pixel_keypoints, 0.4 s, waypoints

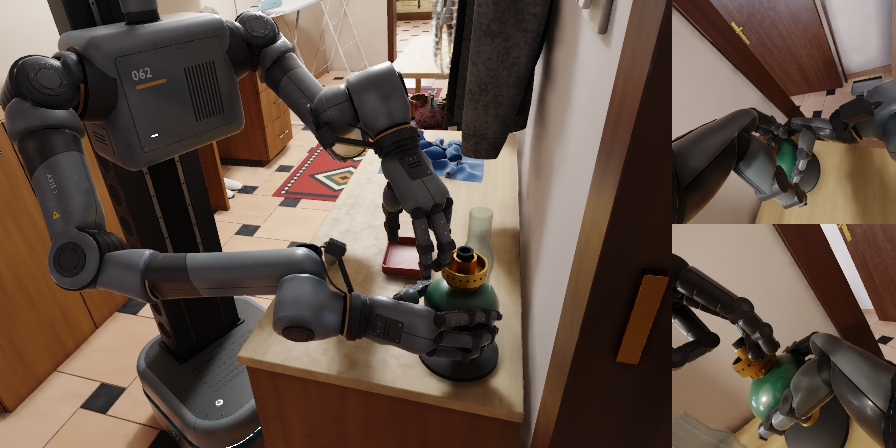R 171 114 663, 79 -13 60, 60 35 -72, 96, tips 17 -10 123, 29 104 124, 6 105 125, -17 99 121. L 107 36 654, 8 86 51, -45 -42 78, 77, tips 17 2 124, 28 -94 125, 6 -89 124, -13 -40 66. Base. Camera 549, -8 -85 -52

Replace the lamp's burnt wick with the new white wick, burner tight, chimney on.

R560651501593593494649646509t503524504i500485503m498487501r500500500 L623428472595521480644575471t500500500i500500500m500488500r500500500 B500500499
